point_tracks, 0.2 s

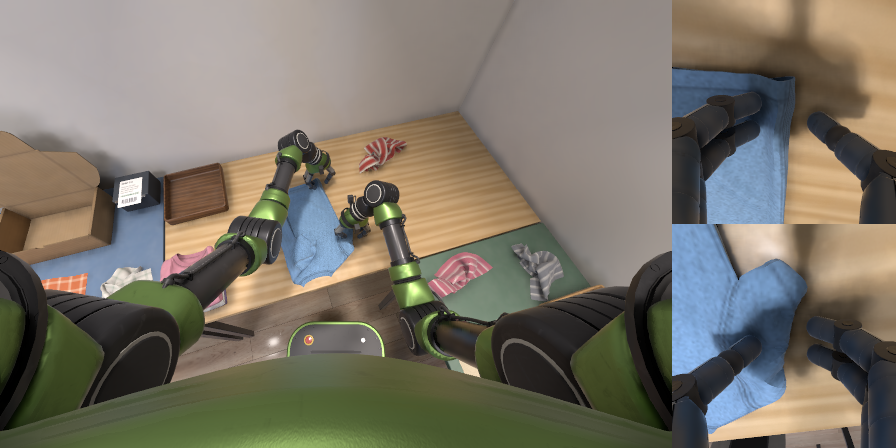R 55 35 882, 0 46 89, 98 -18 9, 34, tips 0 -26 145, 12 25 146, -12 25 146. L -62 -161 983, 0 45 89, 94 -30 16, 35, tips 0 27 145, 12 -25 147, -12 -25 146. Base. Head 0 63. Camera 829, 0 -45 -89
0: (353.1, 216.7, 0.776)
1: (343.4, 234.6, 0.880)
2: (358.4, 231.7, 0.885)
3: (0.000, -0.026, 0.145)
4: (0.012, 0.025, 0.146)
5: (-0.012, 0.025, 0.146)
10: (317.1, 160.9, 0.876)
11: (325.6, 179.7, 0.988)
12: (312.2, 183.6, 0.979)
13: (0.000, 0.027, 0.145)
14: (0.012, -0.025, 0.147)
15: (-0.012, -0.025, 0.146)
base: (0.000, 0.000, 0.000)
head: (0.001, 1.099)

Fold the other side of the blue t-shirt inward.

0: (353.0, 216.9, 0.776)
1: (343.4, 234.8, 0.880)
2: (358.4, 231.9, 0.885)
10: (317.1, 161.2, 0.878)
11: (325.6, 180.0, 0.989)
12: (312.3, 183.9, 0.981)
14: (0.012, -0.025, 0.146)
15: (-0.012, -0.026, 0.146)
